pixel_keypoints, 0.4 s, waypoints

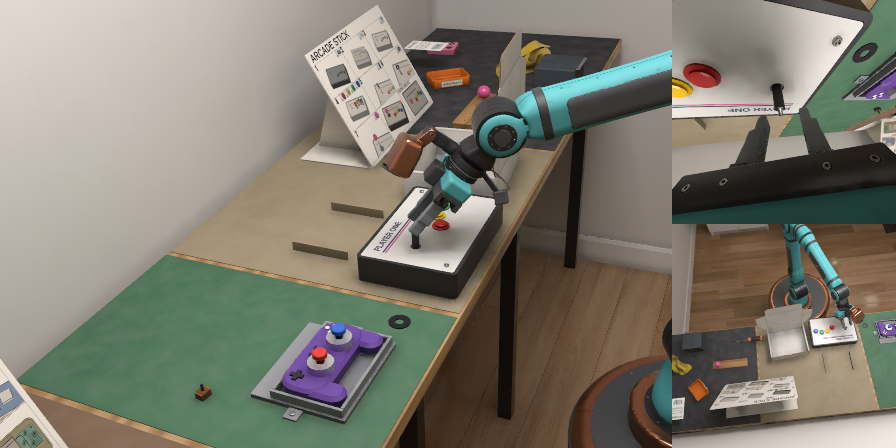R 143 -5 1439, -57 70 43, -4 49 -87, 39. Base. Camera 1680, -8 -87 -49

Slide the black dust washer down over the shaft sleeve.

R606415464576488472570511466 B500500500
